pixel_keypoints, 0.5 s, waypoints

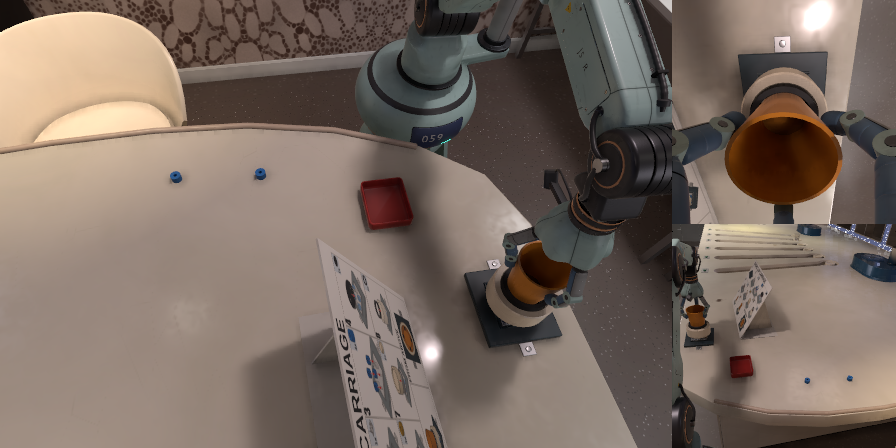R 315 72 648, 0 54 84, 92 33 -21, 71, tips 0 -44 146, 38 21 146, -37 21 146. Base. Camera 723, 1 -54 -84

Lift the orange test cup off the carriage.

R719469449657527455709553458t500508498i487493497m513493497 B500500500
